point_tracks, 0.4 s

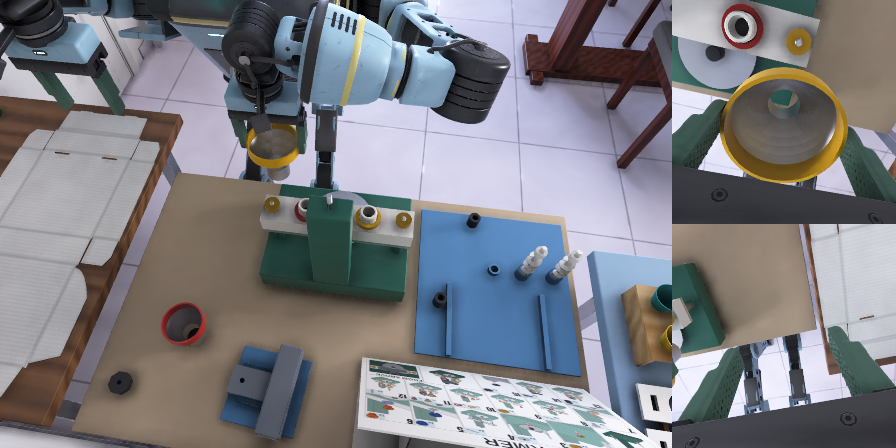R -369 -183 652, 2 51 86, -99 -12 9, 73. L -110 -143 759, 1 51 86, -99 -12 8, 93. Base. Camera 871, -1 -51 -86
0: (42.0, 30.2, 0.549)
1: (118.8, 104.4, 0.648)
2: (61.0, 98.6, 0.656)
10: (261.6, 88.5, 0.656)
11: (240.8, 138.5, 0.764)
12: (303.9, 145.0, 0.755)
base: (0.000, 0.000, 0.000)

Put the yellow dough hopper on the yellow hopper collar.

0: (42.1, 30.4, 0.549)
1: (118.9, 104.6, 0.648)
2: (61.0, 98.7, 0.656)
10: (321.2, 93.7, 0.630)
11: (293.9, 144.8, 0.737)
12: (354.3, 151.1, 0.729)
